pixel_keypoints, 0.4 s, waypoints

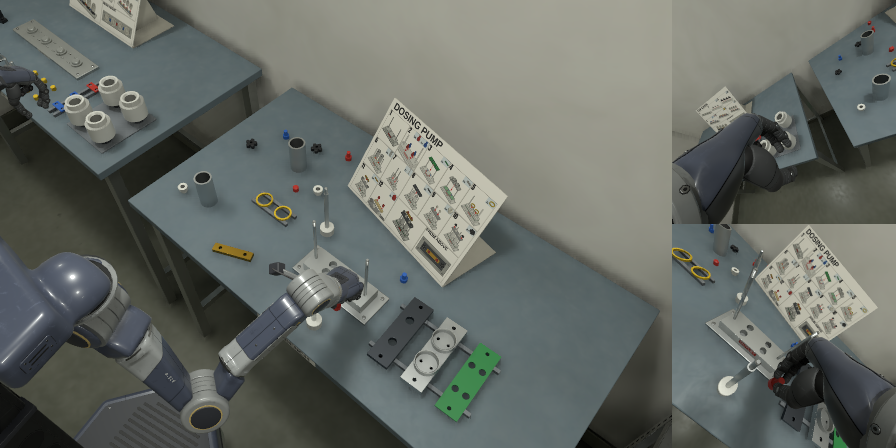R 1 171 1271, 0 61 79, 54 -67 51, 4, tips 16 36 124, 24 55 125, 6 55 126, -10 42 58, -22 41 53. L -733 -283 1378, 0 61 80, -49 69 -53, 28, tips 15 -25 124, 24 -68 125, 6 -68 125, -10 -40 66, -21 -39 60. Base. Camera 2123, 0 -61 -79

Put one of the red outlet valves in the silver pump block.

R489497552489548550492540547t501506498i500497499m501496499r500499501l500500500 L178265500192335498209316501t500500500i500500500m501499500r500501500l500500500
